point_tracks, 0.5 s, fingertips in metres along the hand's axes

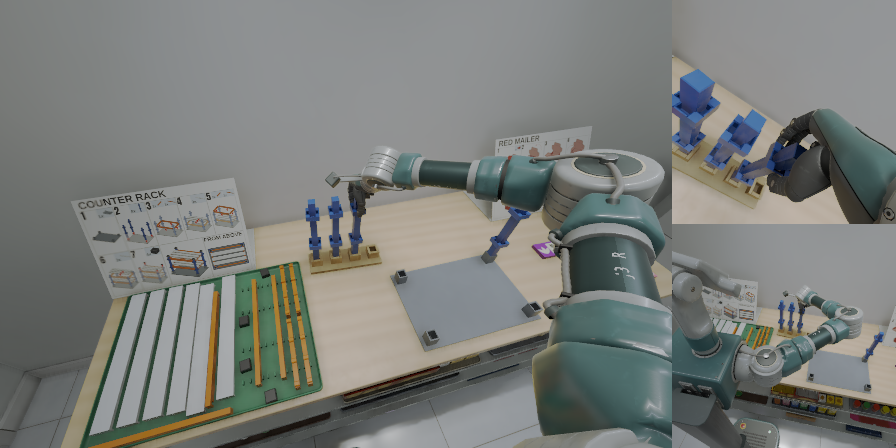R 61 -50 750, 0 69 72, -20 -71 68, 37, tips 15 20 124, 24 71 126, 6 72 126, -10 40 66, -21 39 60. Base. Head -15 46. Camera 1607, 0 -69 -72
0: (358.9, 170.4, 0.663)
1: (358.9, 212.4, 0.730)
2: (353.8, 199.2, 0.769)
3 thumb: (0.015, 0.020, 0.124)
4 index: (0.024, 0.071, 0.126)
5 middle: (0.006, 0.072, 0.126)
6 ring: (-0.010, 0.040, 0.066)
7 little: (-0.021, 0.039, 0.060)
base: (0.000, 0.000, 0.000)
head: (-0.257, 0.803)

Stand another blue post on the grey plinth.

0: (358.9, 169.9, 0.662)
1: (358.0, 209.7, 0.736)
2: (354.7, 200.9, 0.762)
3 thumb: (0.019, 0.060, 0.110)
4 index: (0.022, 0.049, 0.119)
5 middle: (0.006, 0.052, 0.118)
6 ring: (-0.010, 0.040, 0.063)
7 little: (-0.021, 0.039, 0.057)
